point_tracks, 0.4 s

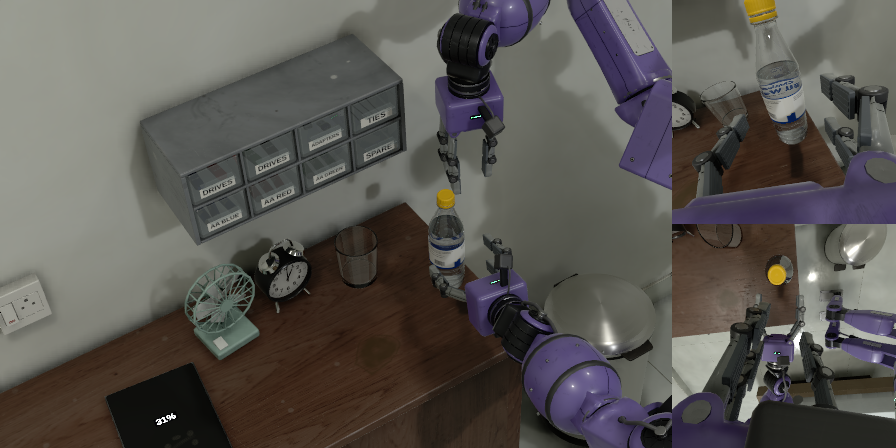R 215 -92 1811, 9 71 70, 98 -19 7, 46. L 222 70 1954, -32 -43 84, 93 -30 20, 94. Camera 1540, -8 -71 -70
0: (468.0, 107.8, 1.728)
1: (448.5, 169.7, 1.809)
2: (487.9, 162.2, 1.814)
10: (492.4, 296.7, 1.853)
11: (491.9, 253.0, 1.965)
12: (432.3, 273.3, 1.942)

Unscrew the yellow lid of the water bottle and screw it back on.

0: (468.0, 107.9, 1.728)
1: (448.5, 169.7, 1.809)
2: (488.0, 162.3, 1.814)
10: (505.2, 308.1, 1.806)
11: (504.3, 262.6, 1.918)
12: (443.2, 283.4, 1.896)
